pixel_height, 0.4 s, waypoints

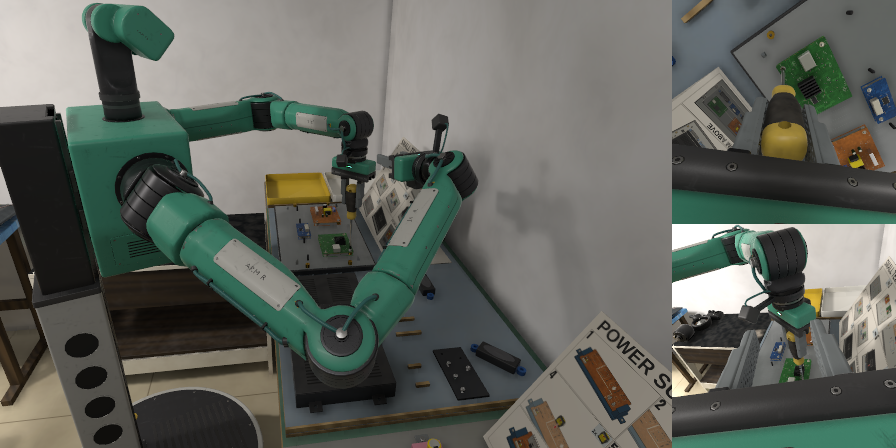R 134 303 941, -41 14 90, 91 0 41, 49. L 56 485 1116, 0 100 0, -84 0 54, 33. Base. Camera 684, 1 45 89, 100 -3 0

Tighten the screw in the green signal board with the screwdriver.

R392157381 L351201195501610500467 B500500500
